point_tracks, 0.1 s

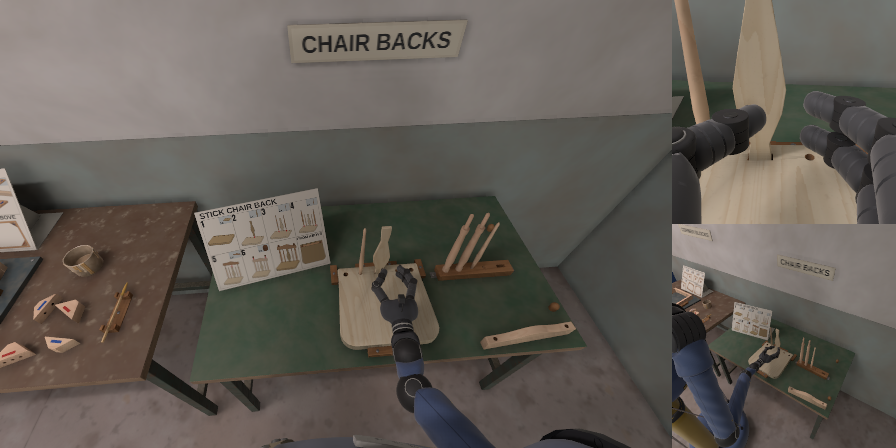R 186 165 1008, -2 -69 72, 100 -1 2, 29, tips 0 -26 176, 15 25 178, -15 25 178. Base. Camera 998, 0 -66 -75
0: (397.4, 305.3, 0.922)
1: (383.8, 273.2, 1.008)
2: (398.6, 272.9, 1.009)
3: (0.000, -0.026, 0.176)
4: (0.015, 0.025, 0.178)
5: (-0.015, 0.025, 0.178)
base: (0.000, 0.000, 0.000)

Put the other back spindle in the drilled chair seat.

0: (418.6, 304.2, 0.922)
1: (400.2, 272.9, 1.006)
2: (414.5, 271.5, 1.010)
5: (-0.015, 0.026, 0.178)
